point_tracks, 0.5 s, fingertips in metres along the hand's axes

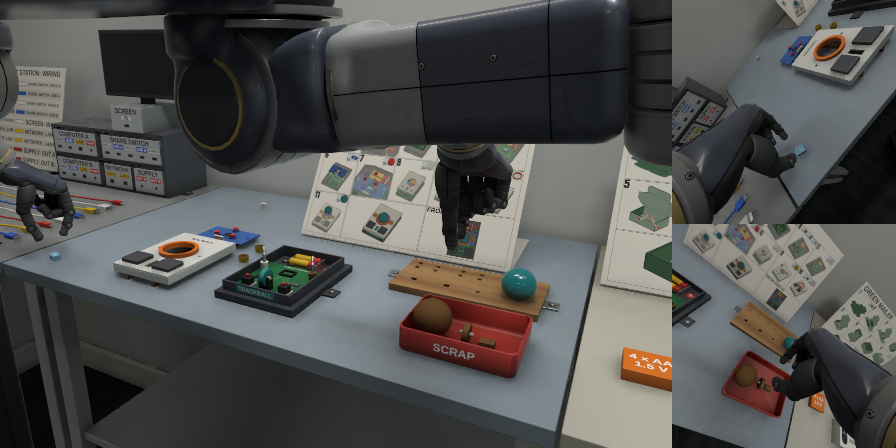R 151 12 684, 0 95 32, 48 -28 83, 13, tips 15 27 124, 15 67 126, 6 44 74, -10 40 66, -21 39 60. L -515 13 989, 0 95 32, -75 21 -62, 14, tips 15 -26 124, 15 -67 125, 6 -44 75, -10 -40 66, -21 -39 60. Base. Camera 382, 0 -95 -32
0: (462.9, 136.3, 0.646)
1: (451.6, 236.1, 0.671)
2: (459.3, 228.5, 0.698)
3 thumb: (0.015, 0.027, 0.124)
4 index: (0.015, 0.067, 0.126)
5 middle: (0.006, 0.044, 0.074)
6 ring: (-0.010, 0.040, 0.066)
7 little: (-0.021, 0.039, 0.060)
10: (38.5, 165.1, 0.951)
11: (39.6, 232.4, 0.978)
12: (59.9, 228.3, 0.999)
13 thumb: (0.015, -0.026, 0.124)
14 index: (0.015, -0.067, 0.125)
15 middle: (0.006, -0.044, 0.075)
16 ring: (-0.010, -0.040, 0.066)
17 little: (-0.021, -0.039, 0.060)
base: (0.000, 0.000, 0.000)

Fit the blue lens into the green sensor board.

0: (462.9, 136.4, 0.646)
1: (451.8, 236.2, 0.671)
2: (459.4, 228.6, 0.698)
3 thumb: (0.015, 0.028, 0.124)
4 index: (0.015, 0.066, 0.126)
5 middle: (0.006, 0.043, 0.074)
7 little: (-0.021, 0.039, 0.059)
10: (42.0, 184.8, 0.959)
11: (45.0, 250.7, 0.988)
12: (61.1, 246.9, 1.006)
13 thumb: (0.015, -0.030, 0.124)
14 index: (0.015, -0.063, 0.125)
15 middle: (0.006, -0.043, 0.075)
16 ring: (-0.011, -0.040, 0.066)
